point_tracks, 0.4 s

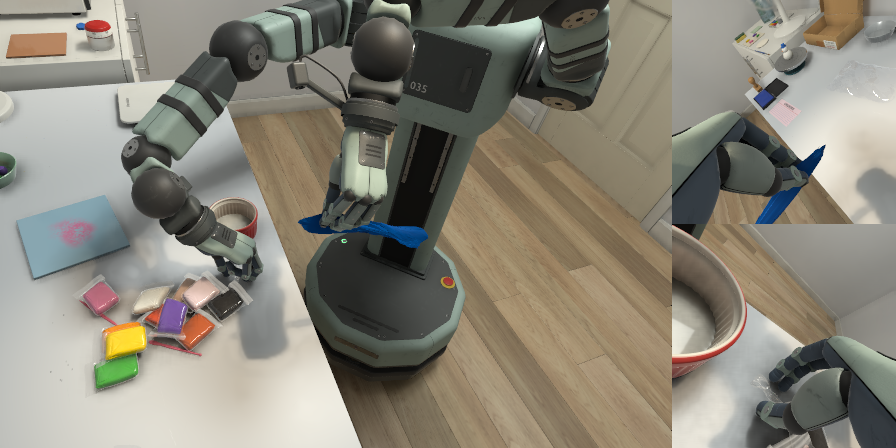R -168 82 761, -10 71 70, 99 9 6, 20, tips 13 22 105, 20 55 105, 5 55 105, -8 34 56. L -8 -5 540, -40 67 63, -22 -73 64, 0, tips 13 -30 106, 17 -39 105, 5 -39 104, -10 -38 102. Camera 623, 11 -70 -70
0: (232.1, 220.9, 0.677)
1: (224.2, 270.0, 0.760)
2: (248.0, 272.0, 0.762)
3: (0.013, 0.022, 0.105)
4: (0.020, 0.055, 0.105)
5: (0.005, 0.055, 0.105)
6: (-0.008, 0.034, 0.056)
10: (373.4, 141.1, 0.465)
11: (326.7, 213.1, 0.547)
12: (330.3, 225.1, 0.534)
13: (0.013, -0.030, 0.106)
14: (0.017, -0.039, 0.105)
15: (0.005, -0.039, 0.104)
16: (-0.010, -0.038, 0.102)

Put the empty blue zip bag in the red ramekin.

0: (232.2, 221.5, 0.678)
1: (228.1, 270.8, 0.761)
2: (244.6, 272.1, 0.763)
3: (0.013, 0.029, 0.105)
4: (0.020, 0.047, 0.105)
5: (0.005, 0.049, 0.105)
6: (-0.009, 0.034, 0.056)
10: (373.3, 141.4, 0.465)
11: (326.6, 213.3, 0.547)
12: (330.2, 225.4, 0.534)
13: (0.016, -0.064, 0.089)
14: (0.015, -0.024, 0.096)
15: (0.004, -0.033, 0.101)
16: (-0.009, -0.035, 0.100)
